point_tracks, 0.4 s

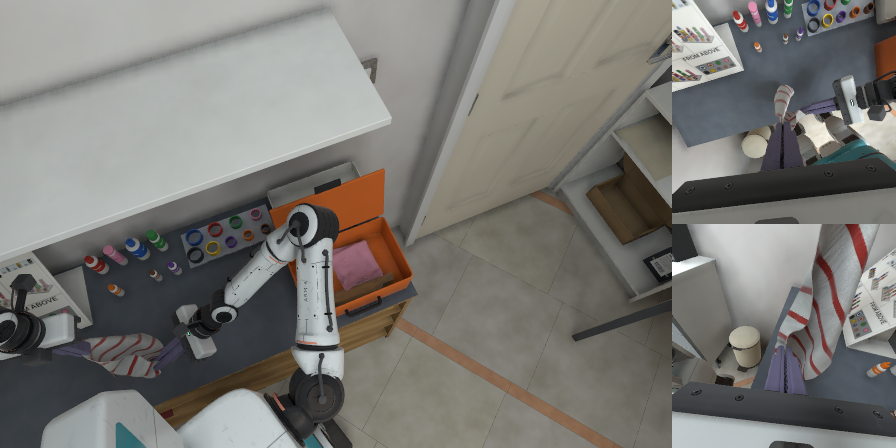R -435 343 1088, -71 61 35, -50 -79 35, 2. L -517 254 897, 3 40 91, 96 -25 8, 2. Base. Camera 1281, -1 -40 -91
0: (187.2, 336.8, 1.046)
1: (159.9, 366.2, 1.084)
2: (156.6, 358.2, 1.092)
10: (43.4, 338.4, 0.787)
11: (86.2, 346.7, 0.898)
12: (75.3, 349.6, 0.896)
base: (0.000, 0.000, 0.000)

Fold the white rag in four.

0: (195.6, 327.4, 1.023)
1: (172.9, 356.3, 1.074)
2: (169.5, 347.9, 1.082)
10: (45.5, 339.6, 0.793)
11: (88.7, 345.8, 0.905)
12: (78.0, 351.6, 0.901)
